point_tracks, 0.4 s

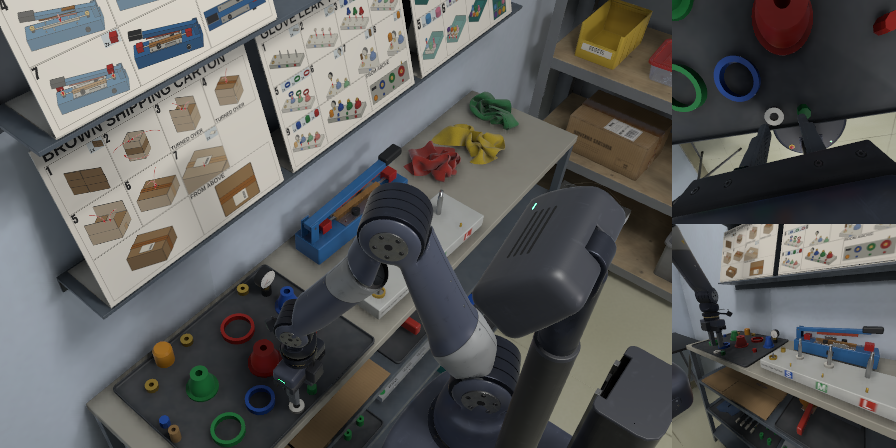R -70 335 1386, 0 70 71, 54 -60 59, 41. Base. Camera 2114, 0 -70 -71
0: (298.1, 354.6, 1.300)
1: (291.9, 399.4, 1.368)
2: (309.0, 377.2, 1.403)
base: (0.000, 0.000, 0.000)

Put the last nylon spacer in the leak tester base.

0: (292.1, 360.4, 1.294)
1: (285.9, 405.1, 1.361)
2: (303.2, 382.6, 1.397)
